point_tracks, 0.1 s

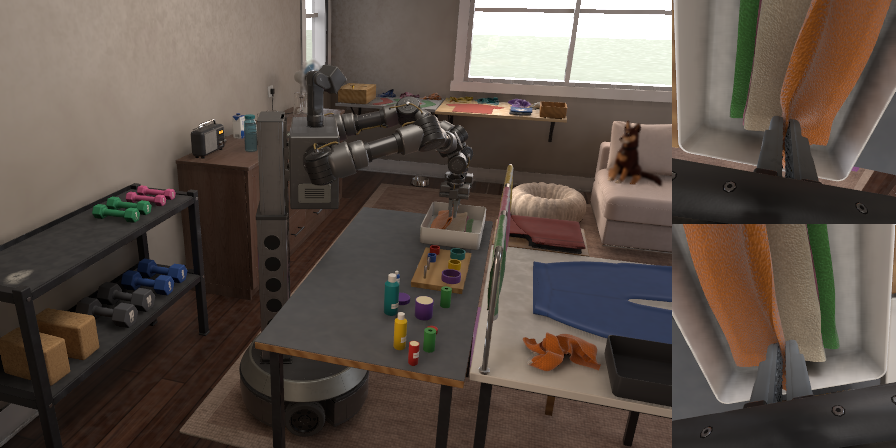R 458 -39 2300, -1 93 37, 96 11 -27, 6. L 503 -92 2438, -1 93 36, -96 -11 26, 5. Base. Camera 906, 1 -93 -36
0: (454.1, 184.0, 2.256)
1: (448.2, 212.8, 2.304)
2: (454.9, 213.5, 2.297)
10: (458.2, 173.1, 2.394)
11: (452.7, 200.5, 2.441)
12: (458.8, 201.1, 2.435)
base: (0.000, 0.000, 0.000)

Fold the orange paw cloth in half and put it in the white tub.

0: (456.9, 185.8, 2.255)
1: (450.8, 214.5, 2.303)
2: (457.9, 215.3, 2.295)
10: (460.8, 174.8, 2.393)
11: (455.4, 202.2, 2.440)
12: (461.3, 202.8, 2.434)
